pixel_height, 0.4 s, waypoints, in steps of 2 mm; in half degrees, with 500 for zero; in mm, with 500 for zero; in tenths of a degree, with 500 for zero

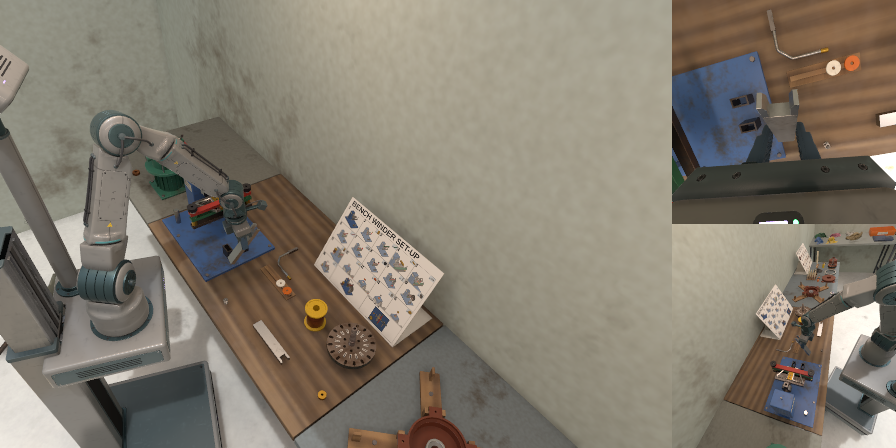R -220 1056 1015, 7 99 10, 50 6 -87, 31. Base. Camera 2033, 6 68 73, 100 -9 0

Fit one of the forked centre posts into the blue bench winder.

R241219493528486461469 B500500500
